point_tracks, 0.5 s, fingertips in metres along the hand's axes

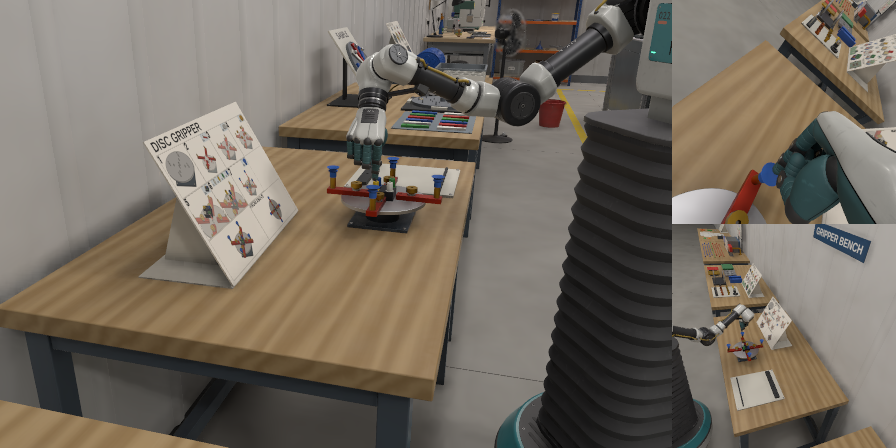R 81 -105 1258, 1 93 36, -21 35 -91, 0, tips 21 44 80, 17 48 125, 6 43 74, -10 40 66, -23 38 60. Base. Camera 1327, 1 -93 -36
0: (374.2, 116.8, 1.215)
1: (373.9, 172.1, 1.267)
2: (372.5, 174.7, 1.249)
3 thumb: (0.021, 0.044, 0.080)
4 index: (0.017, 0.048, 0.125)
5 middle: (0.006, 0.043, 0.074)
6 ring: (-0.010, 0.040, 0.066)
7 little: (-0.023, 0.038, 0.060)
base: (0.000, 0.000, 0.000)

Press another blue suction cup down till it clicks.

0: (373.2, 128.4, 1.223)
1: (372.4, 182.8, 1.275)
2: (370.9, 185.5, 1.257)
3 thumb: (0.021, 0.045, 0.080)
4 index: (0.017, 0.047, 0.125)
5 middle: (0.007, 0.043, 0.074)
7 little: (-0.022, 0.038, 0.060)
